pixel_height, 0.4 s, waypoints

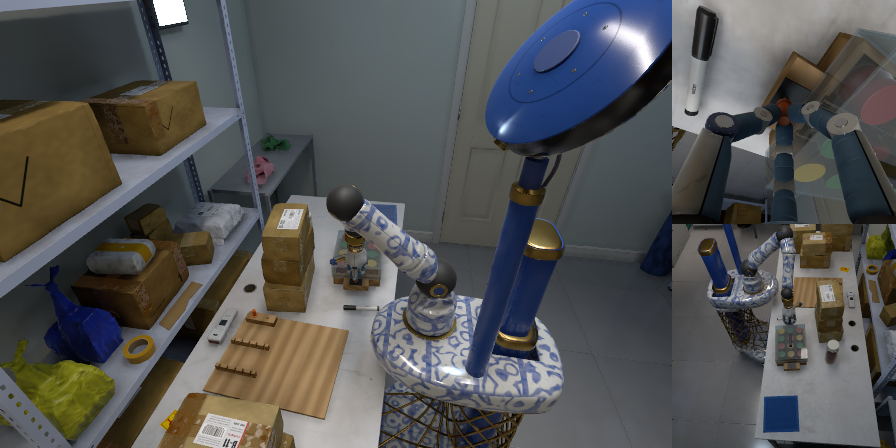R 45 955 1061, 1 99 12, 11 -12 99, 7, tips 0 -12 146, 11 6 147, -9 6 146. Base. Camera 1041, -2 56 83, 100 3 0

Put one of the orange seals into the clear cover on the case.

R355275082500500500493t500508496i491494494m508495495 B500500500
